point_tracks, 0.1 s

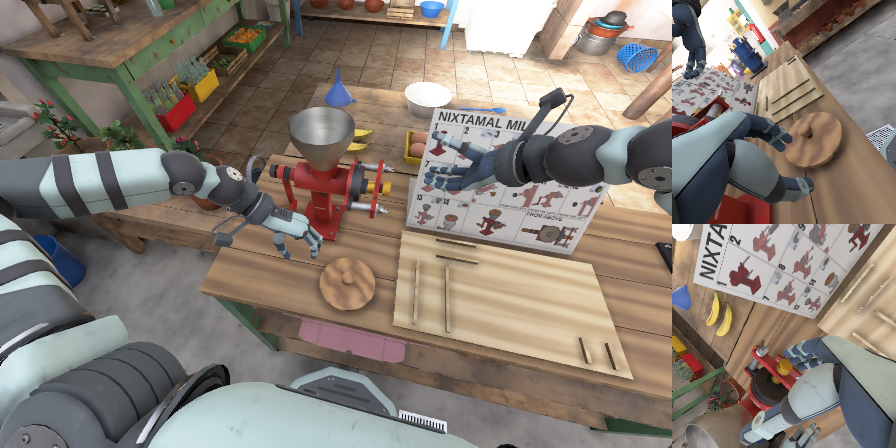R 178 -122 474, -81 -42 42, 24 41 88, 81, tips 13 -10 103, 18 90 104, 3 90 105, -10 90 102. L -76 62 563, 14 75 65, -99 11 9, 44, tips 12 -11 104, 20 -68 106, 5 -67 105, -8 -34 56. Base. Camera 607, 0 -57 -82
0: (506.8, 177.6, 0.423)
1: (437.1, 134.8, 0.429)
2: (432.1, 171.0, 0.518)
3: (0.013, -0.010, 0.103)
4: (0.018, 0.090, 0.104)
5: (0.003, 0.090, 0.105)
6: (-0.010, 0.090, 0.102)
10: (284.2, 208.0, 0.485)
11: (284.6, 253.7, 0.566)
12: (313.9, 250.8, 0.560)
13: (0.012, -0.011, 0.104)
14: (0.020, -0.068, 0.106)
15: (0.005, -0.067, 0.105)
16: (-0.008, -0.034, 0.056)
base: (0.000, 0.000, 0.000)

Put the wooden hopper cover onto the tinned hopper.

0: (543.7, 168.3, 0.417)
1: (462.0, 141.0, 0.438)
2: (463.3, 172.7, 0.522)
3: (0.013, -0.011, 0.103)
5: (0.003, 0.091, 0.105)
6: (-0.010, 0.089, 0.102)
10: (307.0, 214.5, 0.468)
11: (301.1, 253.9, 0.560)
12: (330.2, 257.5, 0.548)
13: (0.013, -0.011, 0.104)
15: (0.005, -0.068, 0.105)
